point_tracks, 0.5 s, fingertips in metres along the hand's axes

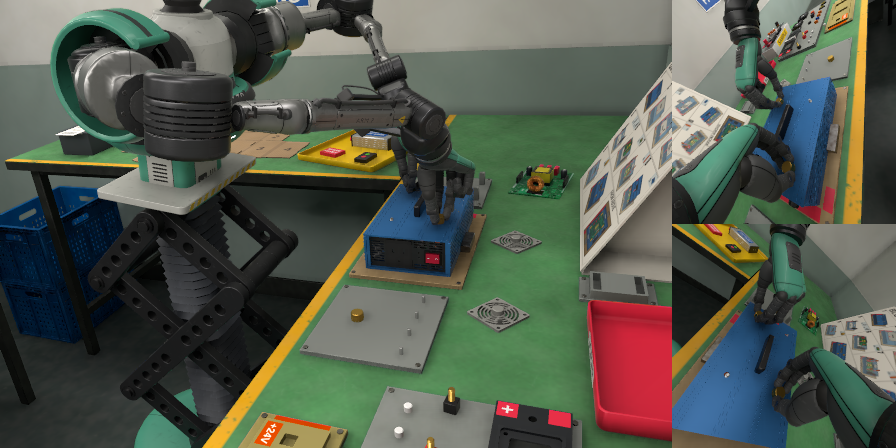R 173 -18 986, 8 91 40, 53 -38 76, 9, tips 16 34 124, 24 58 125, 6 58 126, -10 40 60, -21 40 54. L 145 -79 1134, 9 90 42, -40 -35 85, 9, tips 16 -35 123, 25 -59 125, 6 -58 125, -10 -40 59, -21 -41 53. Base. Camera 492, -8 -91 -41
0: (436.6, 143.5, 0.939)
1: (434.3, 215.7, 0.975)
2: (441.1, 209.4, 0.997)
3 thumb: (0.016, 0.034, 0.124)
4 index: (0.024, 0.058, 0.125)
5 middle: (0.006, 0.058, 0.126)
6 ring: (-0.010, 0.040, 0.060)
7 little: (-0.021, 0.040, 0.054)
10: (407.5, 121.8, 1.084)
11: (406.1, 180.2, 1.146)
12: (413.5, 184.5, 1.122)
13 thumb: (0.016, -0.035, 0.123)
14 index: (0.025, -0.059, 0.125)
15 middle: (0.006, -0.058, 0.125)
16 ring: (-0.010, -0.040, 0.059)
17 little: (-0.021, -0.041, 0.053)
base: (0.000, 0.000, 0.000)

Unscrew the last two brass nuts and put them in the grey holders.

0: (436.1, 143.1, 0.939)
1: (441.1, 213.8, 0.979)
2: (434.4, 210.1, 0.996)
3 thumb: (0.017, 0.058, 0.115)
4 index: (0.022, 0.047, 0.120)
5 middle: (0.005, 0.044, 0.119)
6 ring: (-0.011, 0.042, 0.056)
7 little: (-0.021, 0.042, 0.051)
10: (406.7, 122.1, 1.083)
11: (404.2, 182.9, 1.135)
12: (414.6, 182.6, 1.131)
13 thumb: (0.017, -0.056, 0.115)
14 index: (0.022, -0.047, 0.120)
15 middle: (0.006, -0.046, 0.119)
16 ring: (-0.010, -0.042, 0.056)
17 little: (-0.021, -0.042, 0.051)
